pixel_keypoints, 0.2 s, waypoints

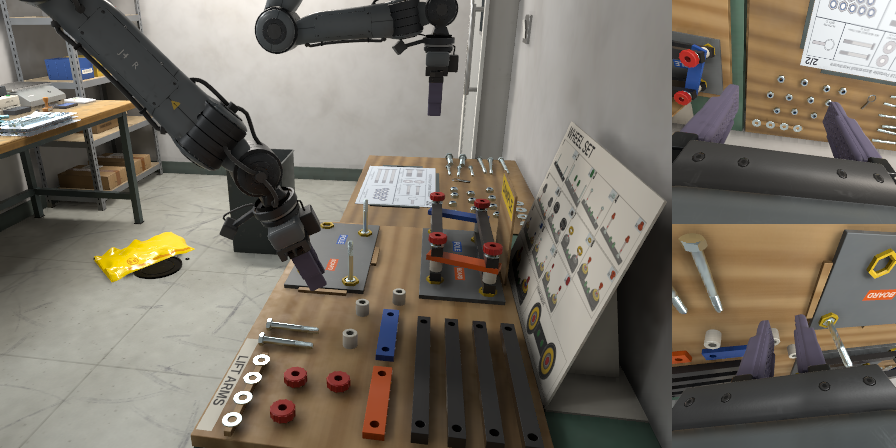R -34 84 861, 40 79 47, -10 -47 88, 26. L 229 -273 1227, 1 92 38, 19 -38 91, 94. Base. Camera 1267, -1 -92 -38

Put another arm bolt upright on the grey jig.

R459491475471603474472579476 L600243500 B500500500
